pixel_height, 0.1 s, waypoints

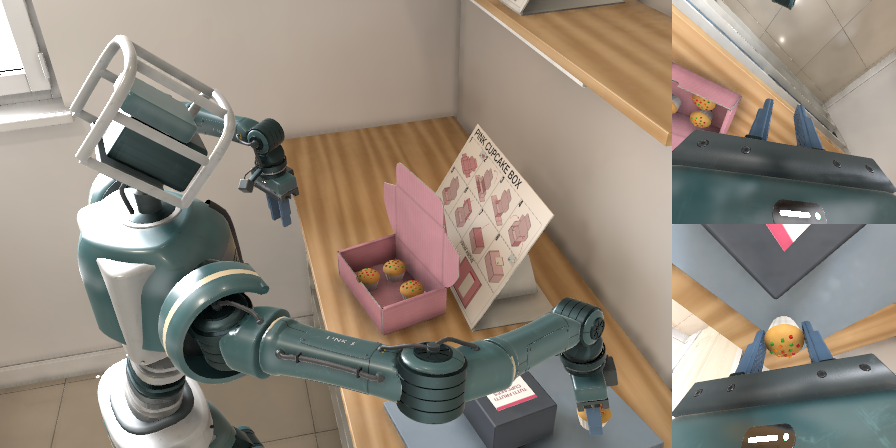R 364 911 764, 23 97 -3, 12 0 99, 49. L -182 828 1296, 4 100 3, -65 0 76, 30. Base. Camera 984, -4 55 83, 100 7 0

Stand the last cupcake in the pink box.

R572385115500499500499 L280216156 B500500500
